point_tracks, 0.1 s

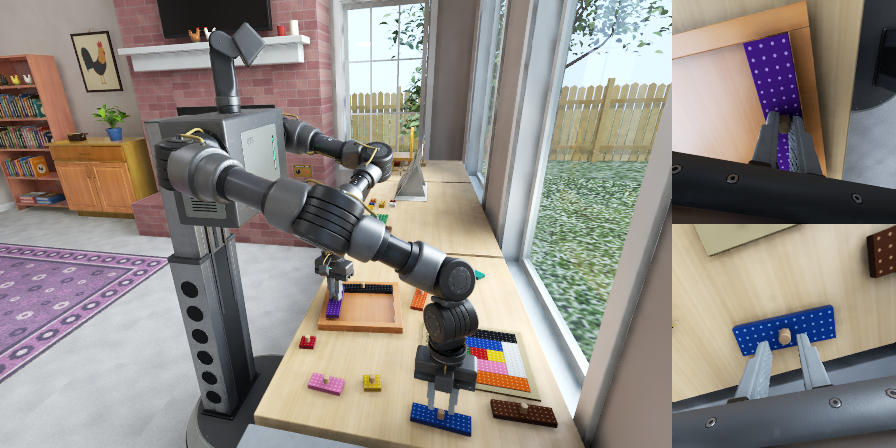R 214 365 713, 4 93 37, 94 9 -32, 28. L -2 219 1085, 4 93 37, -85 -16 50, 12. Base. Camera 1382, -4 -93 -37
0: (445.1, 356.1, 0.669)
1: (428.1, 399.9, 0.720)
2: (452.9, 405.9, 0.705)
10: (332.6, 259.4, 1.041)
11: (330.0, 292.7, 1.093)
12: (338.9, 295.4, 1.077)
base: (0.000, 0.000, 0.000)

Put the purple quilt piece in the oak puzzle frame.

0: (445.1, 356.0, 0.669)
1: (428.2, 399.8, 0.720)
2: (452.9, 405.8, 0.705)
10: (332.7, 259.4, 1.041)
11: (331.7, 293.2, 1.090)
12: (337.2, 294.9, 1.080)
